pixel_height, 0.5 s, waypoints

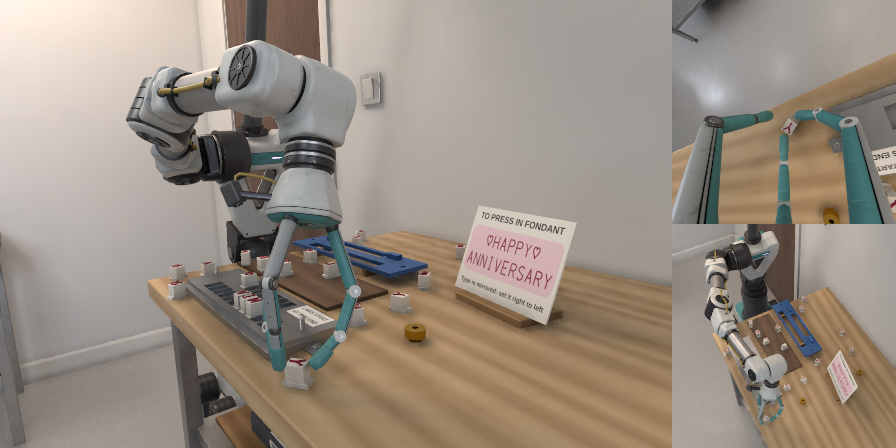R -58 231 468, -12 94 -32, 34 34 88, 39, tips 0 -26 200, 23 13 200, -22 13 200. Camera 268, -1 19 98, 100 4 0

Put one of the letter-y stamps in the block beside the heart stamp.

R291361029500500500499i500500500m500500500
